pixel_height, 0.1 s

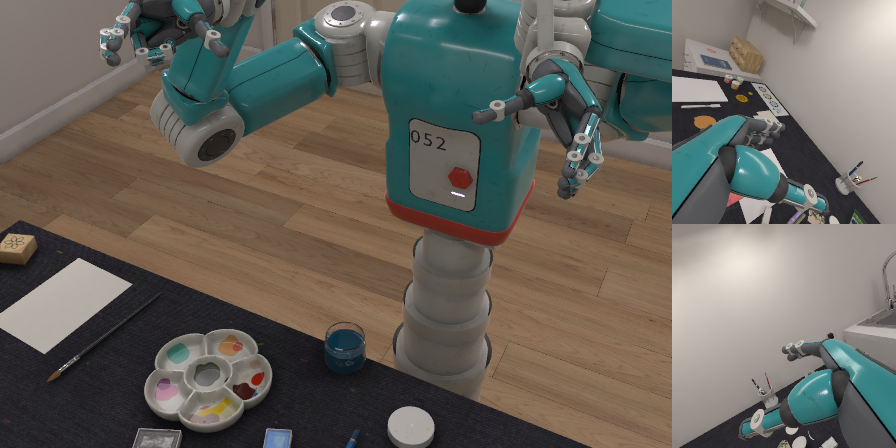R -127 224 505, 27 16 -95, -95 -13 -29, 63, tips 10 -8 81, 16 69 82, 4 70 83, -7 26 44, -14 25 41. L 131 267 439, -73 19 -65, -68 -18 71, 63, tips 10 8 81, 14 -69 82, 3 -70 83, -8 -70 80, -19 -69 68. Camera 661, 0 61 79, 100 1 0

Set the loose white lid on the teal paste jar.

R183083403503496501500t500500500i500500500m499500500r500500500l500500499 L508169373502509487500
